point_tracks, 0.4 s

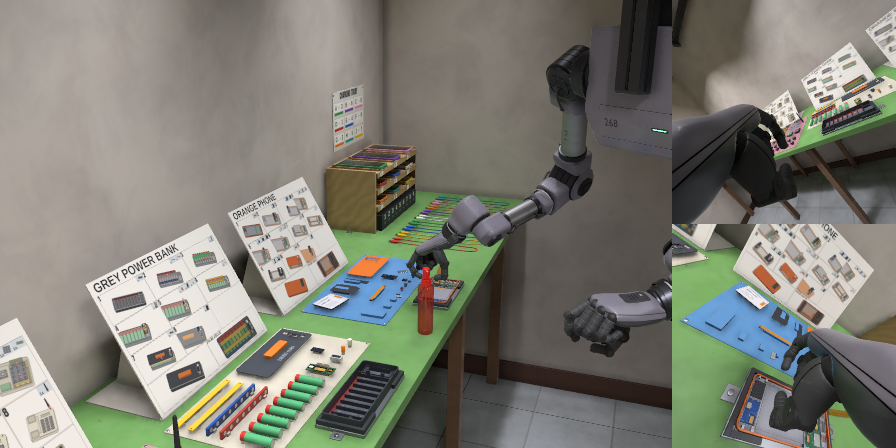R 246 148 1859, 2 96 29, -84 -14 52, 17, tips 15 24 108, 23 69 110, 5 43 74, -11 40 66, -27 38 59. L 413 208 1173, -48 84 25, 88 45 17, 10, tips 16 -29 108, 22 -64 110, 5 -43 74, -11 -40 66, -27 -37 59. Base. Camera 758, -2 -95 -30
0: (428.5, 235.7, 1.824)
1: (434.1, 279.9, 1.850)
2: (421.3, 277.4, 1.869)
3: (0.015, 0.024, 0.108)
4: (0.023, 0.069, 0.110)
5: (0.005, 0.043, 0.074)
6: (-0.011, 0.040, 0.066)
7: (-0.027, 0.038, 0.059)
10: (623.4, 288.9, 1.143)
11: (588.9, 351.1, 1.175)
12: (574.2, 343.5, 1.170)
13: (0.016, -0.029, 0.108)
14: (0.022, -0.064, 0.110)
15: (0.005, -0.043, 0.074)
16: (-0.011, -0.040, 0.066)
17: (-0.027, -0.037, 0.059)
base: (0.000, 0.000, 0.000)

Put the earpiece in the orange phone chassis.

0: (428.6, 235.3, 1.824)
1: (434.2, 279.4, 1.850)
2: (421.5, 276.9, 1.869)
3: (0.015, 0.024, 0.109)
5: (0.005, 0.043, 0.073)
6: (-0.012, 0.040, 0.065)
7: (-0.027, 0.038, 0.058)
10: (623.5, 288.7, 1.143)
11: (589.0, 351.0, 1.176)
12: (574.2, 343.3, 1.171)
13: (0.015, -0.028, 0.108)
14: (0.023, -0.064, 0.110)
16: (-0.012, -0.040, 0.065)
17: (-0.027, -0.038, 0.059)
base: (0.001, 0.000, -0.003)
